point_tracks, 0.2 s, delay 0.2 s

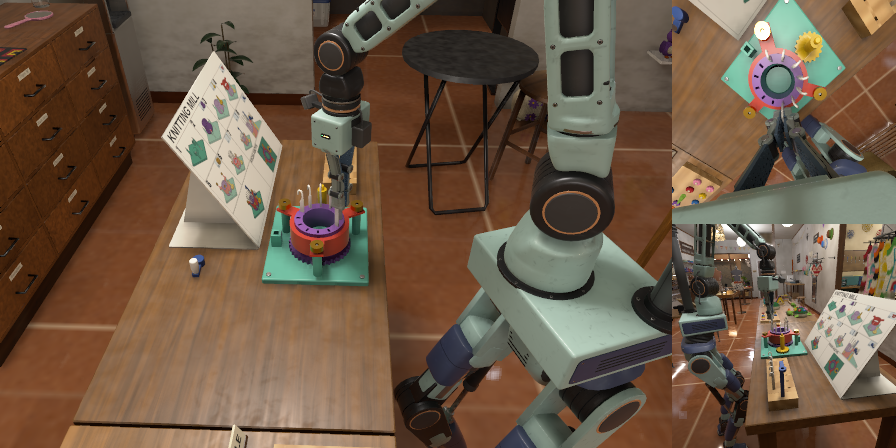R 8 -49 948, 0 78 63, 53 -53 66, 2. Base. Camera 1573, 0 -78 -63
0: (340.0, 140.4, 0.873)
1: (336.2, 199.8, 0.941)
2: (342.6, 193.9, 0.956)
base: (0.000, 0.000, 0.000)

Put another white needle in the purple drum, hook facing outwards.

0: (340.2, 153.5, 0.889)
1: (336.9, 210.6, 0.958)
2: (342.4, 205.3, 0.971)
